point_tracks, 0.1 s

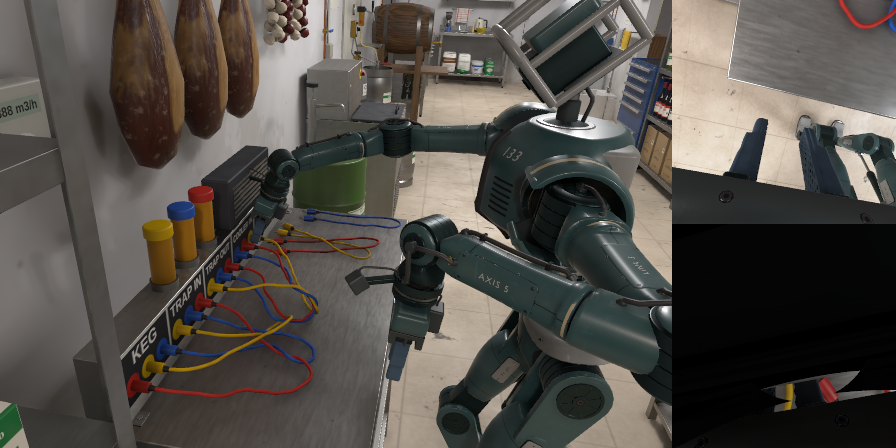R -200 31 1316, -36 82 44, 19 -40 90, 16. L 88 206 771, -17 89 43, 18 -41 90, 32. Base. Camera 647, 3 -91 -42
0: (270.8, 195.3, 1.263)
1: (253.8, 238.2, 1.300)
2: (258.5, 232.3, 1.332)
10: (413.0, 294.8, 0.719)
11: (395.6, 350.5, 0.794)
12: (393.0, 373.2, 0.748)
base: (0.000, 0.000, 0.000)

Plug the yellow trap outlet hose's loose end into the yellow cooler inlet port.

0: (271.7, 195.4, 1.263)
1: (253.6, 239.6, 1.292)
2: (260.2, 231.1, 1.339)
10: (413.3, 294.9, 0.719)
11: (395.9, 350.5, 0.794)
12: (393.3, 373.2, 0.747)
